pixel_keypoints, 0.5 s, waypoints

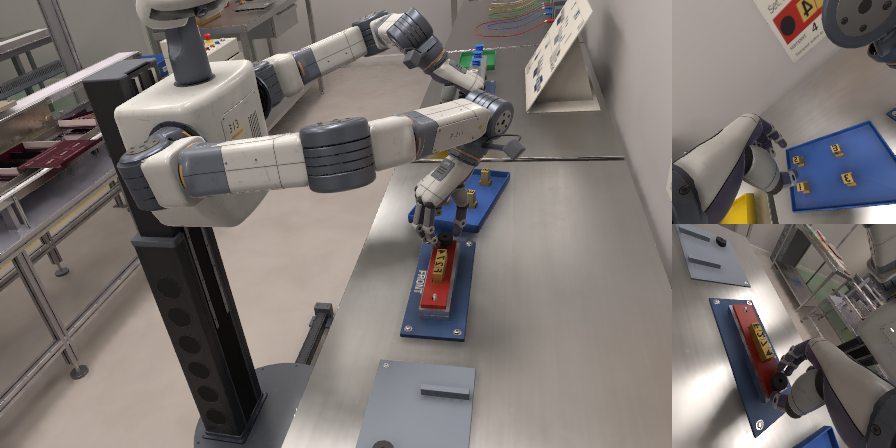R 197 19 1010, 16 86 49, -91 32 -26, 32, tips 15 23 124, 24 70 125, 6 70 125, -10 40 66, -21 39 60. L 270 -205 1162, 14 85 51, -95 -2 31, 22, tips 15 -21 124, 15 -73 125, 6 -43 74, -10 -40 66, -21 -39 60. Base. Camera 612, -14 -85 -51

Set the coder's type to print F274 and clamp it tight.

R603425500614510497601518503t500504500i500493500m500492500r500500500l500500500 L626267500618353499636352501t500501500i500500500m500500500r500500500l499500499 B500500500
